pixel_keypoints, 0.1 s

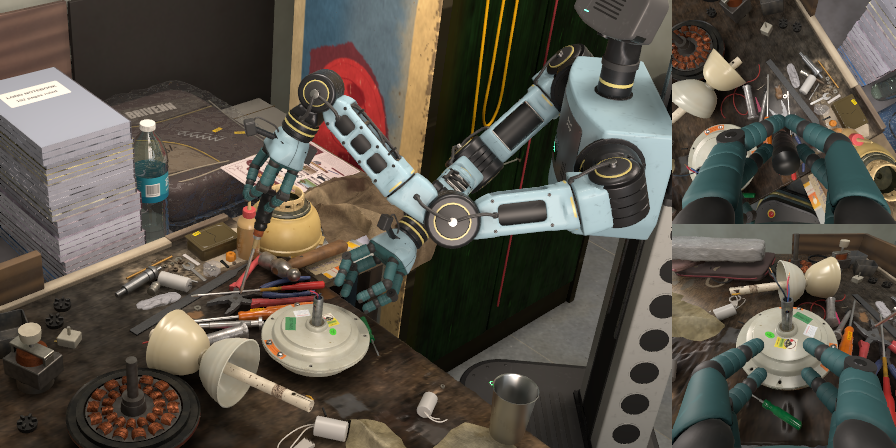R 33 119 1803, -67 70 -24, -67 -44 59, 40, tips 19 -28 131, 19 28 131, -19 28 131, -19 -28 131. L -135 -48 1803, -50 79 35, -24 -52 82, 0, tips 19 7 130, 19 -6 130, -19 -19 131, -19 21 131. Camera 1172, 7 -84 -54

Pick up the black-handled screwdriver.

R563530501531616500505589502t500500500i500501500m500501500r500499500 L456372498423451499424460499t500499499i500504499m500504499r500495499
